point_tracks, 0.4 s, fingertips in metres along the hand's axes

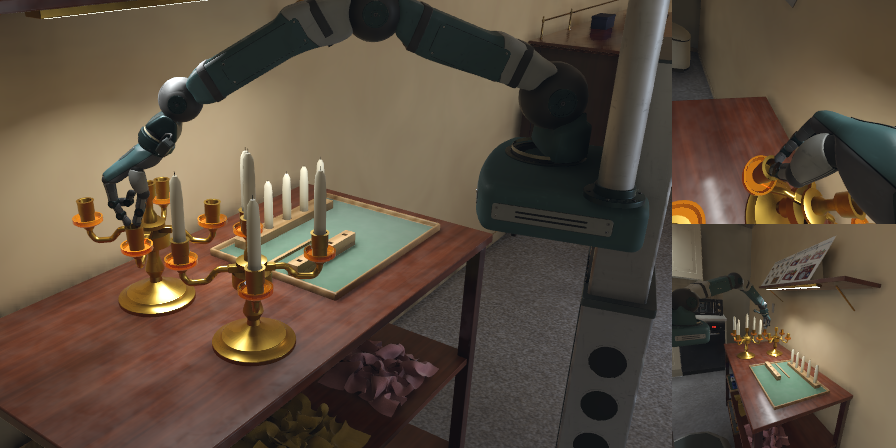R -368 -9 1296, 5 95 32, -99 2 11, 0, tips 15 37 124, 17 54 125, 6 44 74. Base. Camera 1503, 2 -92 -40
0: (120.0, 152.4, 1.258)
1: (135.2, 217.7, 1.295)
2: (124.5, 217.8, 1.297)
3 thumb: (0.015, 0.037, 0.124)
4 index: (0.017, 0.054, 0.125)
5 middle: (0.006, 0.044, 0.074)
base: (0.000, 0.000, 0.000)

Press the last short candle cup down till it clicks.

0: (122.4, 162.3, 1.269)
1: (138.4, 226.7, 1.306)
2: (127.8, 227.0, 1.308)
3 thumb: (0.016, 0.037, 0.125)
4 index: (0.015, 0.059, 0.126)
